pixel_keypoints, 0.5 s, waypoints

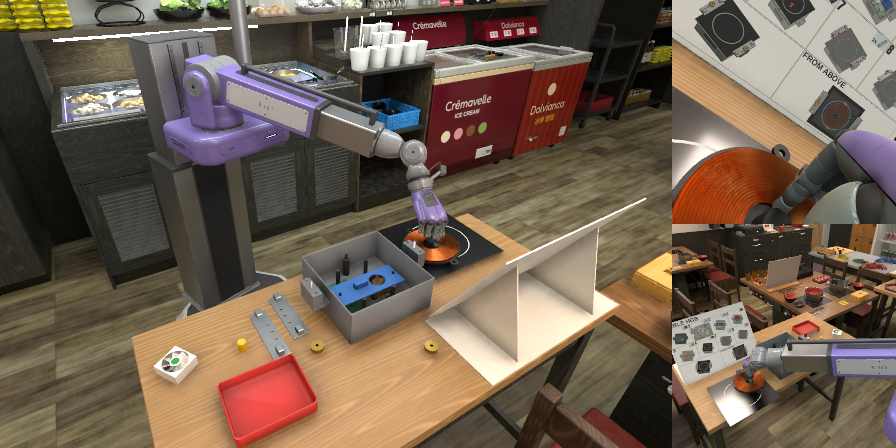R 256 41 1078, 0 84 54, 35 51 -79, 4, tips 16 30 122, 17 66 123, 7 33 70, -8 29 64, -17 31 56. Base. Camera 668, 0 -84 -54

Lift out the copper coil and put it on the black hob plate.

R599471508590524510596533505t501499500i500502500m500500500r499500500l500500500 B500500500
